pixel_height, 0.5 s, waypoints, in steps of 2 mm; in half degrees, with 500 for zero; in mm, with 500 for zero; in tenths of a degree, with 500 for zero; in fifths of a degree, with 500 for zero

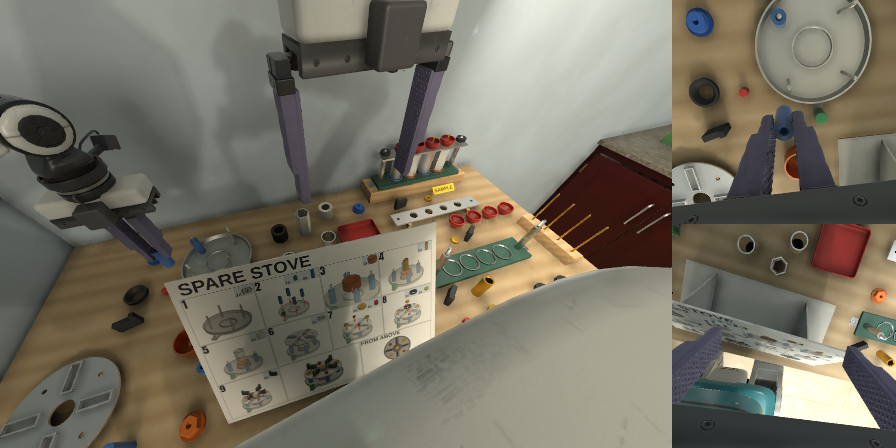R 26 171 230, 0 100 0, 91 0 41, 128. L -363 381 259, 0 100 -1, 95 0 30, 18. Base. Head -24 49. Camera 1369, 0 75 66, 100 0 0

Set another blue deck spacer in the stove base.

R355175599500500500500 L172251478502500501482 B500500500
